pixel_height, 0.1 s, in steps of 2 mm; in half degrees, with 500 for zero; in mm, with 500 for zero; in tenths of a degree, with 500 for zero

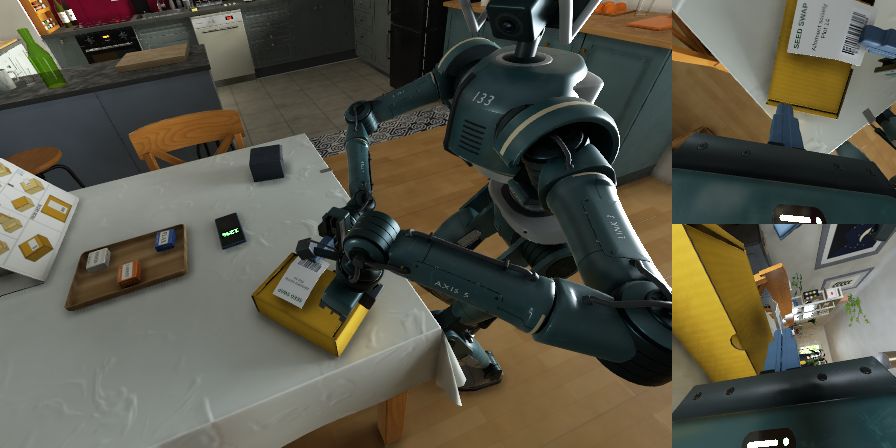R -95 525 491, -53 0 -85, 0 -100 0, 0. L -38 496 342, -28 95 17, 53 0 85, 0. Base. Camera 1392, -6 66 75, 100 9 0

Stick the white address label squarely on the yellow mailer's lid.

R314260429500500500500 L325301444498500497500 B500500500
